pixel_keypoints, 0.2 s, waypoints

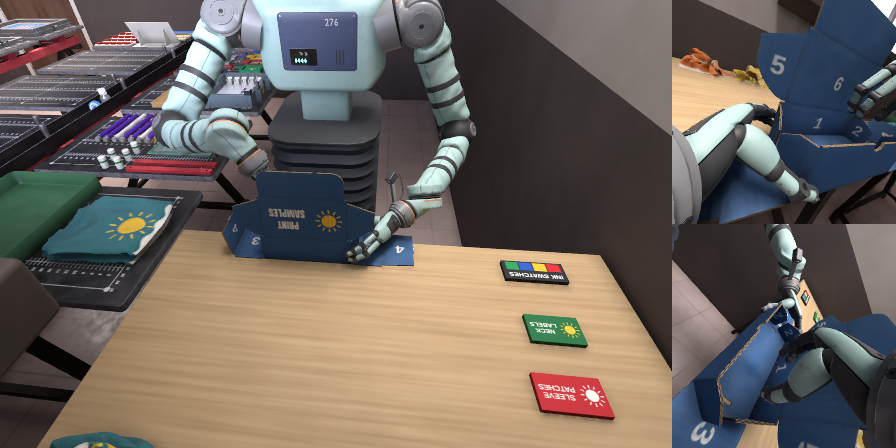R -109 -19 766, 1 88 48, 98 8 -16, 50, tips 13 8 105, 18 71 106, 3 70 106. L 31 35 792, -90 31 32, 10 -55 83, 81, tips 13 17 99, 18 -98 98, 3 -96 102. Base. Camera 562, -3 -76 -64

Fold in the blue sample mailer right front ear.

R423403511420481520452480508t500500500i500500500m500500500 L564498501514504501511544501t500489503i500504502m500509502 B500500500
